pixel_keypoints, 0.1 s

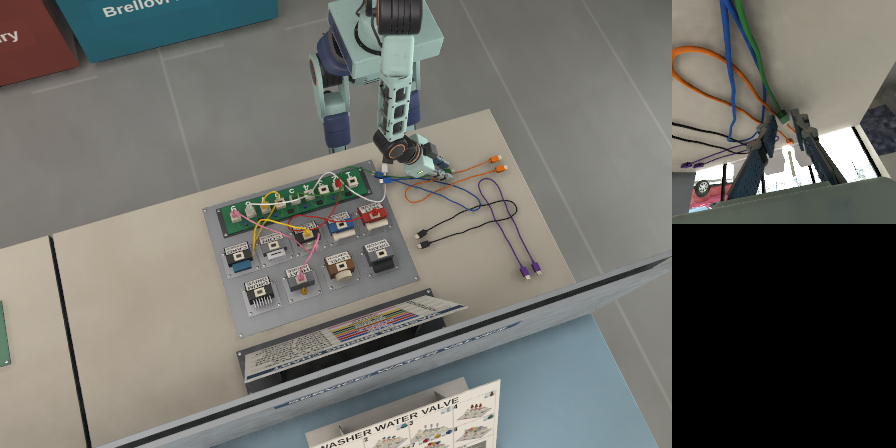R 305 -153 1709, 61 17 77, -17 -92 34, 27. Base. Camera 1550, 3 -37 -93

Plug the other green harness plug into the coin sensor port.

R585403502608430502604408502 B500500500
